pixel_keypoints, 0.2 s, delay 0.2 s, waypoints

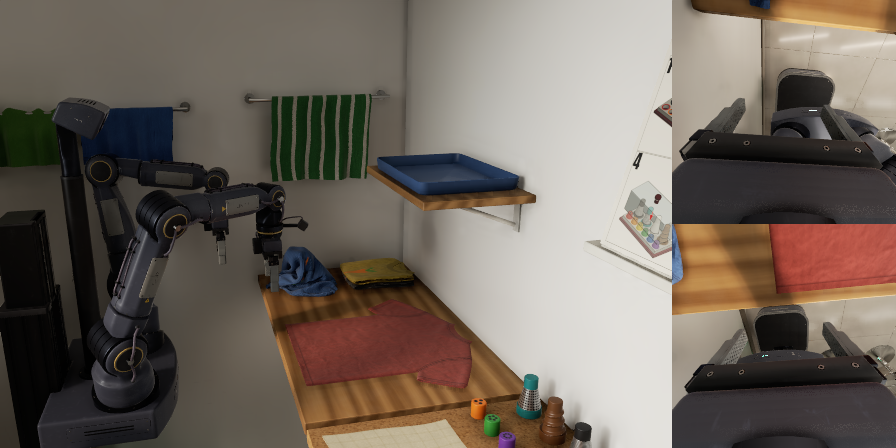R -169 145 1649, 1 96 27, 22 26 -94, 110. L -341 89 1859, 1 96 27, 22 26 -94, 110. Base. Camera 729, -1 -96 -27

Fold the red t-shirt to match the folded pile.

R435516499433568499440594499 L384485499387553499385533499 B557446501
